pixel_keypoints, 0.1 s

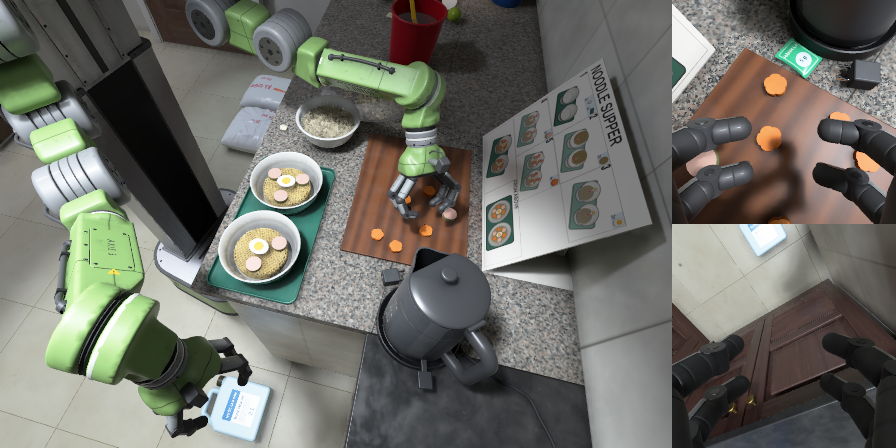R -185 254 514, 11 61 78, 68 -62 38, 59, tips 18 -38 147, 18 37 147, -18 37 147, -18 -37 147. L 191 -23 728, 14 91 40, -96 22 -16, 44, tips 18 30 131, 18 -30 131, -18 -30 130, -18 30 130. Base. Camera 1488, 1 -52 -86

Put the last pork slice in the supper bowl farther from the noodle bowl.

R341715500356781499400714502t500500500i500500500m500500500r500500500 L603402518594487518621473523i500500500m500500500r500501500 B500500500
